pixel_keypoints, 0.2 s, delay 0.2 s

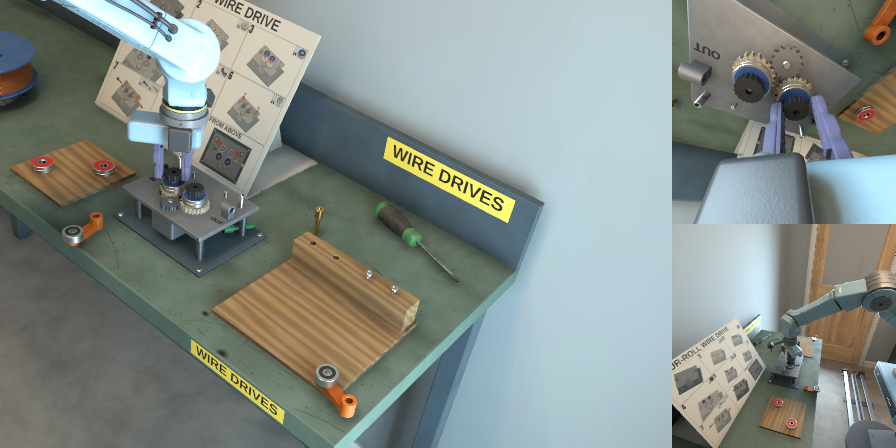R -235 -80 1098, -16 80 57, -99 -11 -11, 28. Base. Camera 707, 14 -80 -59

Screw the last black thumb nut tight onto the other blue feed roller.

R349315501366423502327418499
